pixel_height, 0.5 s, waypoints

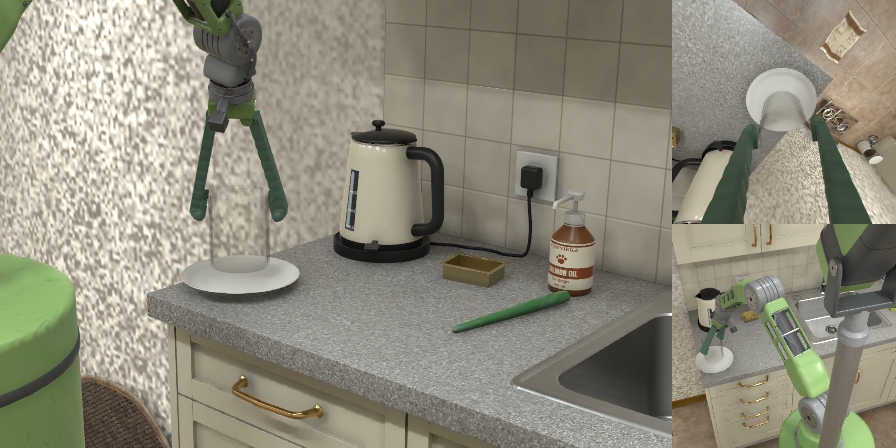R -157 458 1697, 0 93 37, -100 0 1, 108. Camera 593, 0 27 96, 100 -1 0

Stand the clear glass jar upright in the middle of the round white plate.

R238213126500500500491
